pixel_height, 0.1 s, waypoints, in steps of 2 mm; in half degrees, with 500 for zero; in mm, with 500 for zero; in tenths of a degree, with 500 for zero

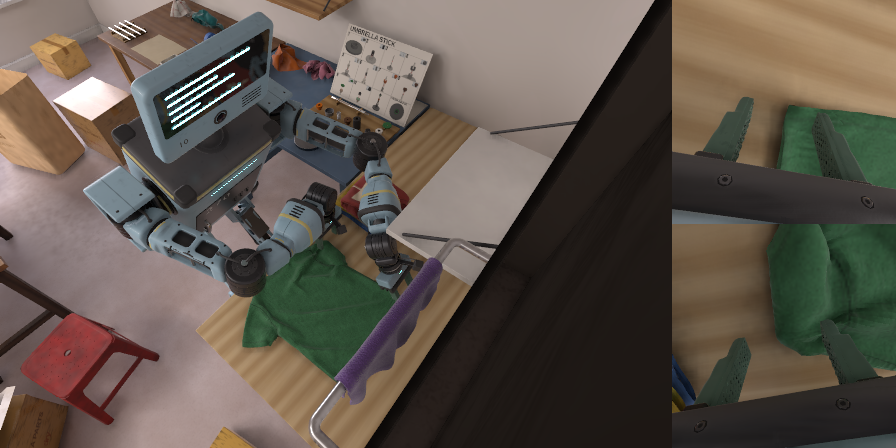R -68 1024 676, 2 100 -3, -61 -1 -79, 65. L 169 1040 481, 38 88 -29, -61 0 -79, 55. Base. Camera 1854, -3 81 58, 100 4 0

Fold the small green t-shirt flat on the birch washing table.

R327238413500500500500 L404293407 B500500500
